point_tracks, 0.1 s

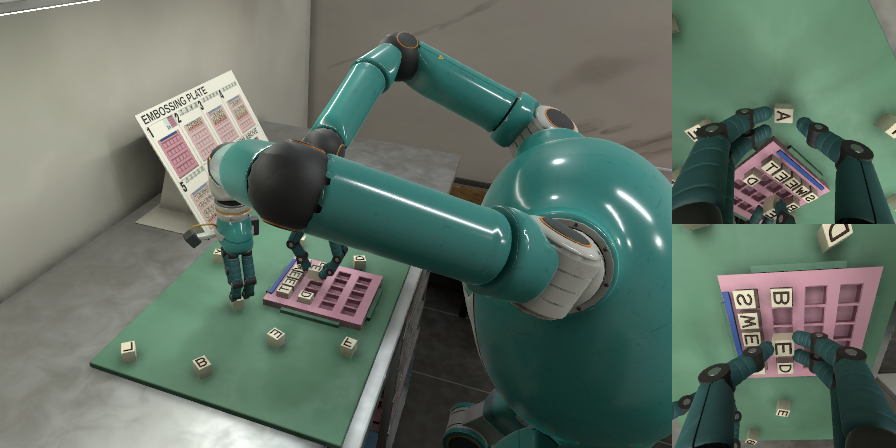R -37 79 977, -6 86 50, 95 21 -24, 19, tips 0 -19 145, 12 17 146, -12 17 146. L -179 110 929, -7 86 50, -44 -48 76, 27, tips 0 23 145, 12 -21 146, -12 -22 147. Base. Camera 635, 6 -86 -51
0: (318.3, 209.4, 0.917)
1: (305.6, 262.8, 0.982)
2: (325.1, 267.6, 0.973)
3: (0.000, -0.019, 0.145)
4: (0.012, 0.017, 0.146)
5: (-0.012, 0.017, 0.146)
10: (232.9, 226.7, 0.869)
11: (231.3, 276.8, 0.947)
12: (239.0, 291.8, 0.911)
13: (0.000, 0.023, 0.145)
14: (0.012, -0.021, 0.146)
15: (-0.012, -0.022, 0.147)
base: (0.000, 0.000, 0.000)

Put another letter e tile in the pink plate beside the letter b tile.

0: (317.3, 215.4, 0.923)
1: (309.1, 269.0, 0.987)
2: (321.2, 272.0, 0.980)
3: (0.000, -0.010, 0.142)
4: (0.012, 0.009, 0.144)
5: (-0.012, 0.010, 0.144)
10: (233.5, 232.5, 0.874)
11: (231.3, 281.1, 0.954)
12: (240.2, 297.9, 0.914)
13: (0.000, 0.026, 0.145)
14: (0.012, -0.024, 0.146)
15: (-0.012, -0.025, 0.147)
